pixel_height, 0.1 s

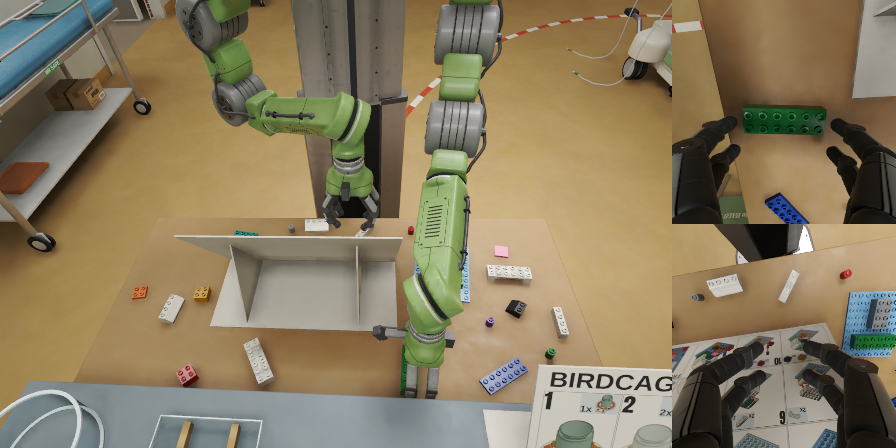R -9 643 617, 0 100 0, 98 0 -20, 43, tips 19 -30 146, 18 29 146, -18 29 146, -18 -30 146. L 110 772 332, 0 100 0, 15 0 99, 104, tips 18 60 147, 18 -60 147, -18 -60 147, -18 60 147. Base. Camera 802, -5 73 68, 100 7 0

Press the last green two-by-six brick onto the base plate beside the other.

R351217160500500500499i500500500m500500500r500500500 L418367022500500500485t500495500i500512500m500511500r500489500 B500500500
